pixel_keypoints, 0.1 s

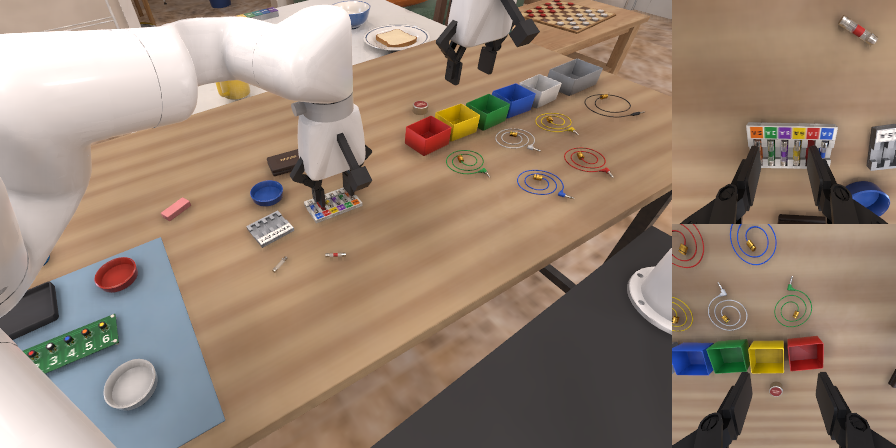R 235 -276 687, 5 70 71, -89 36 -29, 66. L -4 -64 681, 6 70 71, -89 36 -28, 49. Camera 476, -5 -70 -71

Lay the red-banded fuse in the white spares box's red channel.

L492349479475456474518427488
